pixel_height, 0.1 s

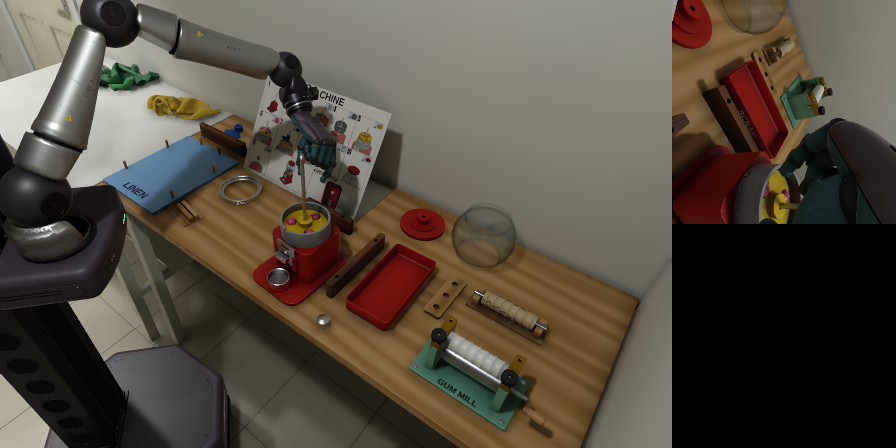R -53 621 862, -22 88 -41, 88 0 -48, 26, tips 15 19 124, 15 76 125, 6 44 74, -10 41 66, -21 39 59. Base. Camera 823, 0 67 74, 100 0 0

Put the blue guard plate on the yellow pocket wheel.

R305153213510481496501t500500500i500500500m500500500r500500499l499500500 B500500500
